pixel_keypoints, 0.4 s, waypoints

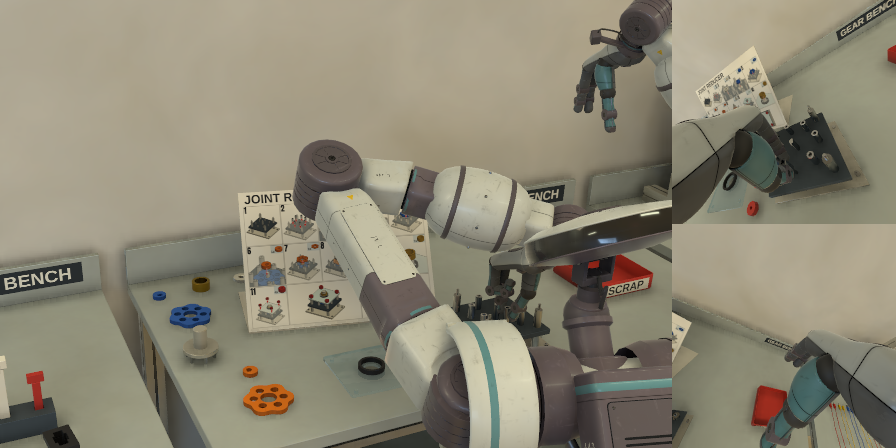R 540 -228 1834, -2 92 40, -14 -40 91, 119, tips 21 -13 152, 30 130 154, 6 130 155. L 345 170 1775, -8 90 42, 61 38 -69, 0, tips 22 -43 153, 24 -72 155, 9 -55 82. Base. Camera 959, 2 -92 -39

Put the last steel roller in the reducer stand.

R765250500 L679548501t501495499i501505499m500500501 B500500500
